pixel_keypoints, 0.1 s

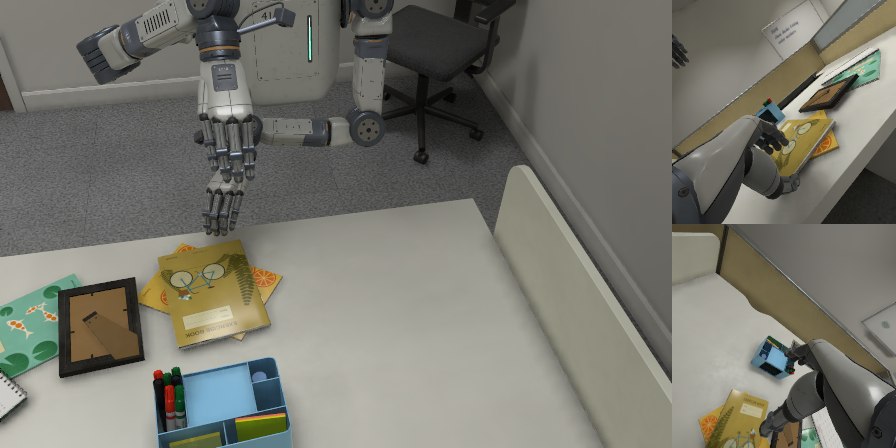R -145 -115 1015, -1 72 69, 19 68 -71, 96, tips 15 -12 123, 21 106 124, 4 106 125, -13 107 122, -28 104 102. L -250 3 1381, -13 97 22, 18 -19 96, 46, tips 15 -16 125, 21 -77 126, 4 -77 125, -13 -78 122, -28 -79 109. Camera 1760, 1 -73 -69

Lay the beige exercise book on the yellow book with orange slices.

R398287500 L400400495397483491383487483t500503500i500496500m500496500r500496500l500496500
